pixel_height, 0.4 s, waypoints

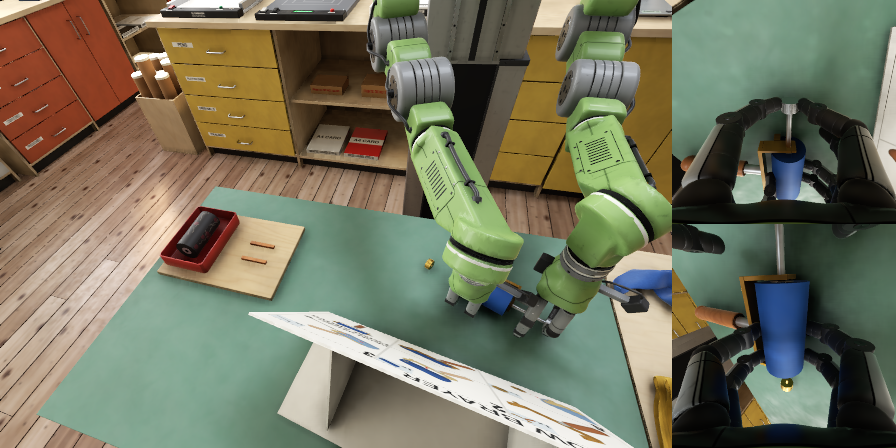R 221 571 352, 26 90 35, -58 43 -69, 43, tips 18 -29 146, 18 29 146, -18 29 146, -18 -29 146. L 317 569 285, -1 100 1, -65 0 -76, 15, tips 18 21 146, 18 -9 146, -18 -64 146, -18 53 146. Base. Camera 603, -6 73 68, 100 8 0

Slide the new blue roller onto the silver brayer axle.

R474284032500500500485t500530488i500459481m500459482r500541481 L534311033500500500485t500477491i500533480m500500500r500500500 B500500500
